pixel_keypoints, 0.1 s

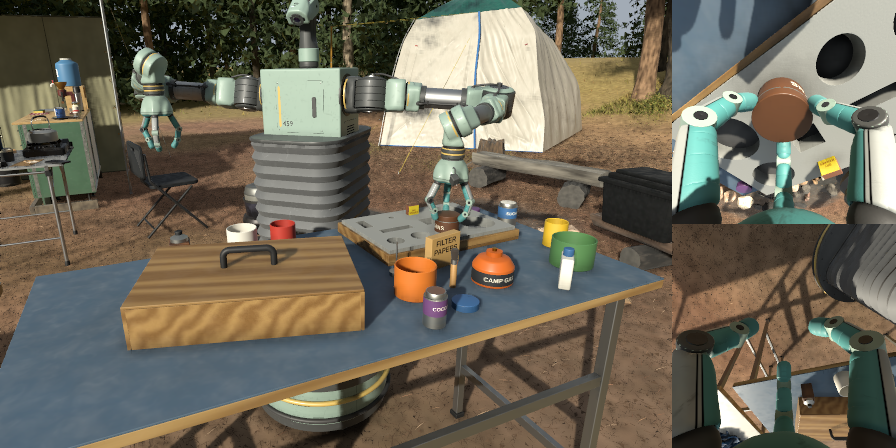R -542 -246 1469, 2 95 32, 93 10 -36, 60, tips 0 -38 146, 33 19 147, -33 19 147. L 297 -28 1263, -1 94 33, -93 11 -36, 58, tips 0 36 146, 34 -19 146, -32 -19 146. Base. Camera 462, -2 -95 -32

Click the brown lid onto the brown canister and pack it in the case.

R321322500317380499335382501t500500500i500500499m500500499 L613416499595484498622479500t500501500i501499500m499499500 B500500500
